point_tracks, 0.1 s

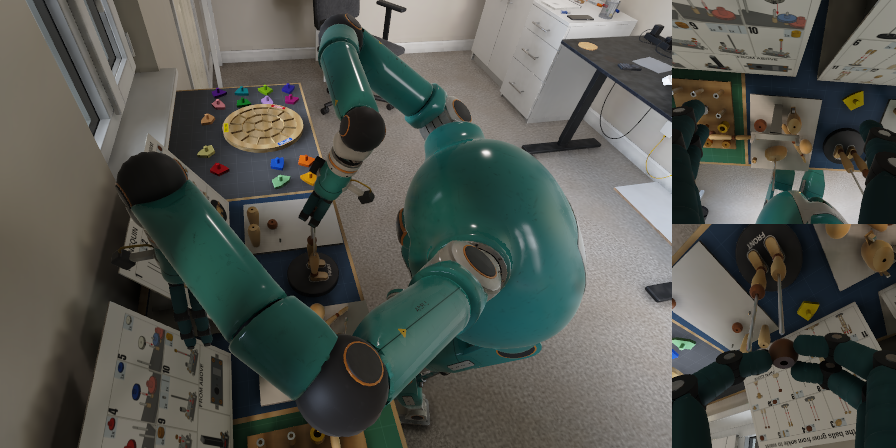R -48 -24 796, -39 55 74, -33 67 -67, 14, tips 0 -18 130, 12 15 131, -12 12 131. L -217 113 610, -4 68 73, -22 -72 66, 126, tips 0 75 145, 12 -74 147, -12 -74 147. Base. Camera 822, 4 -68 -73
0: (334.3, 174.0, 0.708)
1: (314.6, 206.1, 0.808)
2: (308.5, 216.9, 0.785)
3: (0.000, -0.018, 0.130)
4: (0.012, 0.015, 0.131)
5: (-0.012, 0.012, 0.131)
10: (178.0, 246.5, 0.522)
11: (198.1, 258.5, 0.658)
12: (196.8, 337.1, 0.562)
13: (0.000, 0.075, 0.145)
14: (0.012, -0.074, 0.147)
15: (-0.012, -0.074, 0.147)
base: (0.000, 0.000, 0.000)

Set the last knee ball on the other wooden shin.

0: (334.2, 176.5, 0.714)
1: (313.7, 210.8, 0.809)
2: (310.1, 217.0, 0.795)
3: (0.000, -0.016, 0.129)
4: (0.012, 0.011, 0.129)
5: (-0.012, 0.011, 0.130)
